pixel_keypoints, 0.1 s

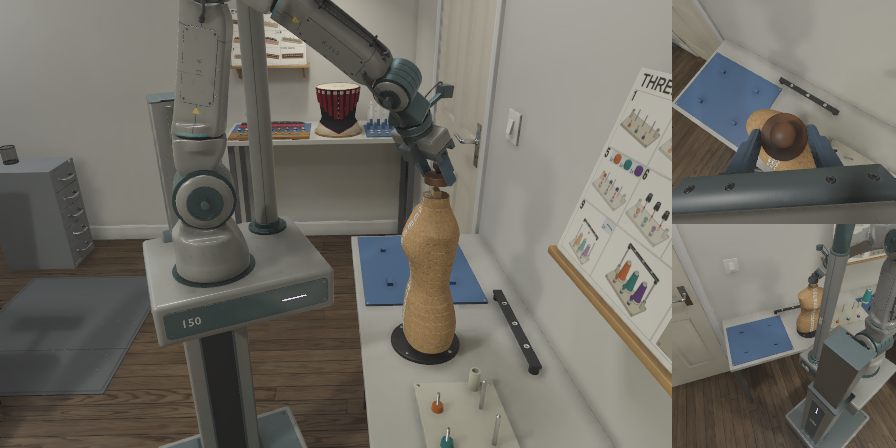R 204 -99 990, 44 62 65, 60 33 -73, 55. Base. Camera 740, -2 -91 -42

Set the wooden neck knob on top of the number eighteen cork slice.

R579363500587422497611435503 B500500500
